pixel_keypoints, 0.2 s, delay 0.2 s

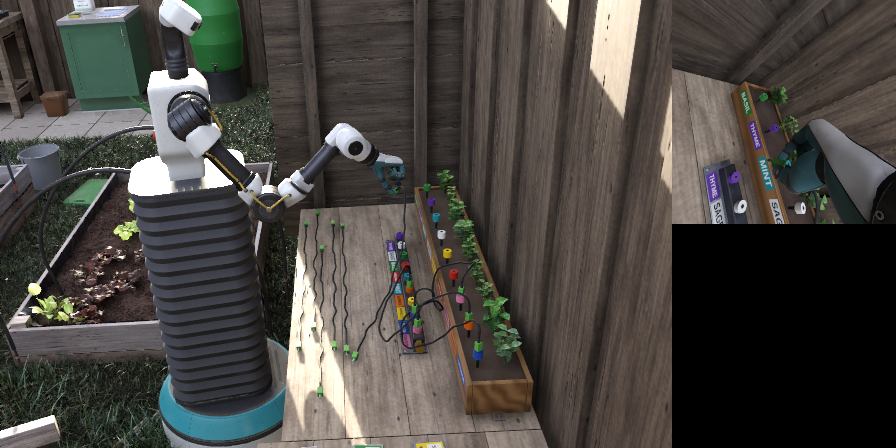R 177 -105 2031, 33 88 33, 74 -46 49, 0, tips 17 37 124, 16 58 125, 7 45 63, -11 43 56, -22 42 51. Base. Camera 1066, -6 -88 -47

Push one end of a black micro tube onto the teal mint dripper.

R553396501571450490572448489t502525489i505475488m500500500r500500500l501500500 B500500500
